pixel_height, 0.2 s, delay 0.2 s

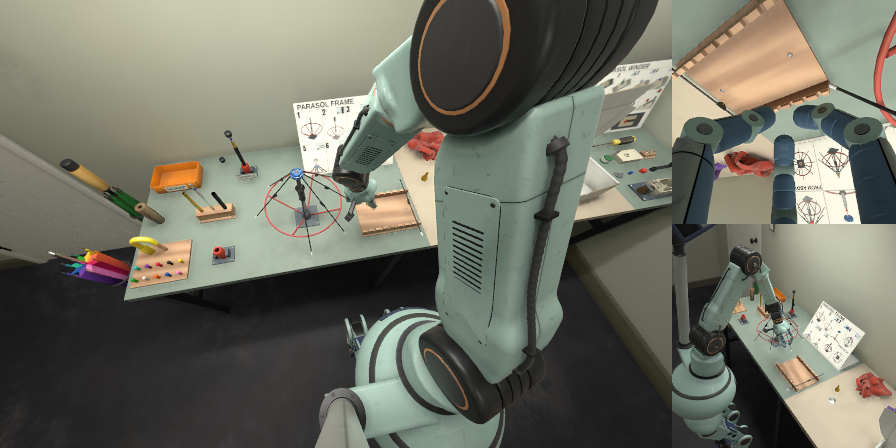R 94 611 409, 25 93 28, -62 -7 78, 18, tips 0 -17 147, 15 8 147, -15 9 146. Base. Camera 774, 0 89 46, 100 0 0

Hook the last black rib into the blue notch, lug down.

R386191133470504496501i500501500m500500500 B500500500
